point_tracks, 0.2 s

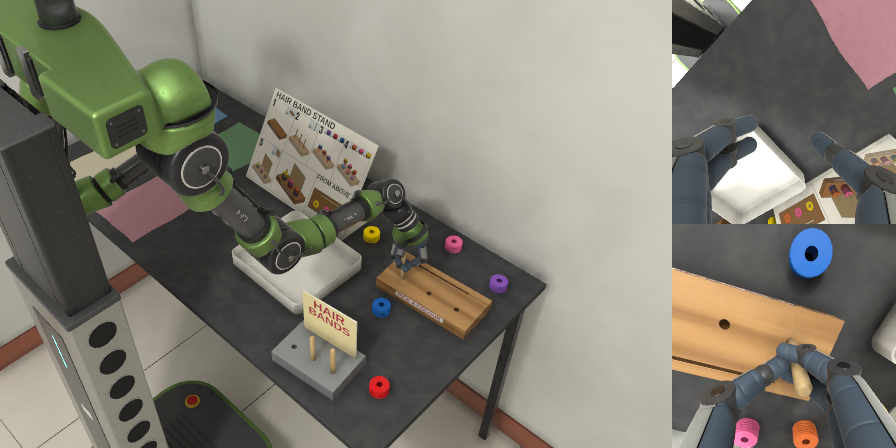R 188 108 1843, 0 73 69, -95 -22 24, 0, tips 0 -3 143, 12 2 145, -12 2 145. L -364 -102 1886, 0 73 68, -1 -68 73, 50, tips 0 34 145, 12 -33 146, -12 -33 146. Base. Camera 2214, 0 -73 -69
0: (409.7, 231.1, 1.760)
1: (410.2, 264.9, 1.840)
2: (402.8, 263.2, 1.845)
3: (0.000, -0.003, 0.143)
4: (0.012, 0.002, 0.145)
5: (-0.012, 0.002, 0.145)
10: (192.8, 149.0, 1.804)
11: (200.9, 176.5, 1.912)
12: (197.5, 193.4, 1.861)
13: (0.000, 0.034, 0.145)
14: (0.012, -0.033, 0.146)
15: (-0.012, -0.033, 0.146)
base: (0.000, 0.000, 0.000)

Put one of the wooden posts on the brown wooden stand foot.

0: (409.6, 232.2, 1.763)
1: (410.1, 265.9, 1.843)
2: (402.7, 264.1, 1.847)
3: (0.000, 0.006, 0.138)
4: (0.012, -0.005, 0.141)
5: (-0.012, -0.006, 0.141)
10: (192.8, 149.0, 1.804)
11: (200.8, 176.6, 1.912)
12: (197.5, 193.3, 1.861)
